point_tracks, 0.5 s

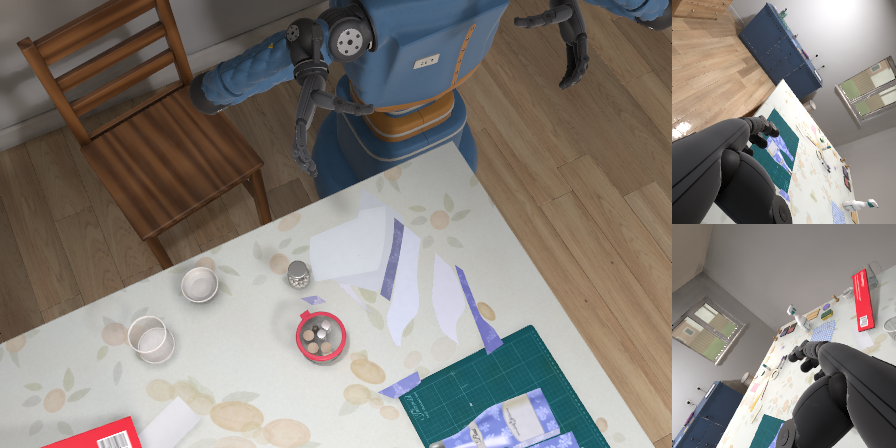R 12 -150 1362, 73 66 -15, -68 72 -12, 96, tips 17 -29 113, 31 122 113, 6 123 114, -19 121 112. L 395 -325 1438, -71 68 -19, -68 -73 -8, 96, tips 17 28 114, 31 -123 112, 6 -123 114, -20 -122 111. Camera 1640, -2 -42 -91
0: (293.2, 97.2, 1.380)
1: (363.2, 116.9, 1.369)
2: (319.5, 162.7, 1.355)
3: (0.017, -0.029, 0.113)
4: (0.031, 0.122, 0.113)
5: (0.006, 0.123, 0.114)
6: (-0.019, 0.121, 0.112)
10: (583.3, 12.4, 1.461)
11: (522.5, 29.3, 1.433)
12: (562.9, 74.7, 1.442)
13: (0.017, 0.028, 0.114)
14: (0.031, -0.123, 0.112)
15: (0.006, -0.123, 0.114)
16: (-0.020, -0.122, 0.111)

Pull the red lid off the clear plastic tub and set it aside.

0: (291.7, 135.5, 1.390)
1: (356.8, 161.4, 1.425)
2: (315.9, 203.8, 1.391)
3: (0.017, -0.026, 0.116)
4: (0.031, 0.118, 0.116)
5: (0.006, 0.120, 0.117)
6: (-0.020, 0.119, 0.114)
10: (571.5, 80.5, 1.517)
11: (508.8, 90.7, 1.498)
12: (545.8, 136.3, 1.487)
13: (0.017, 0.023, 0.117)
14: (0.030, -0.115, 0.118)
15: (0.006, -0.116, 0.119)
16: (-0.019, -0.116, 0.115)
